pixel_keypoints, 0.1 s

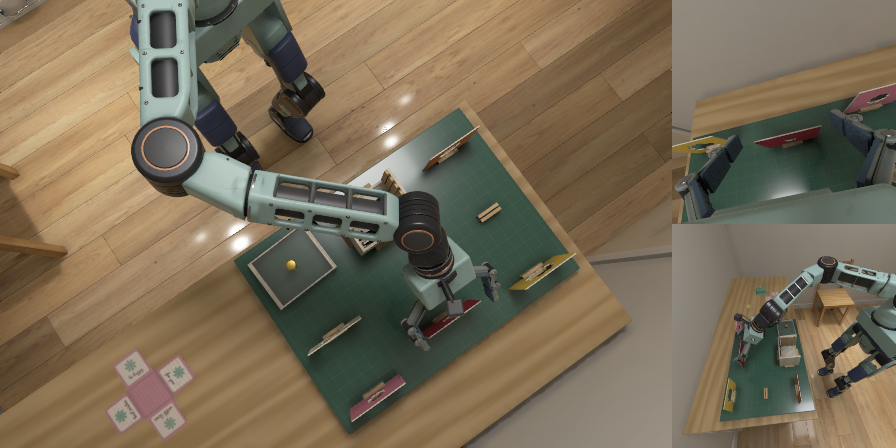R 220 173 911, 38 63 68, -82 57 -7, 138. Base. Camera 1070, 0 -13 -99

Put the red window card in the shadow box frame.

R604591521 B500500500
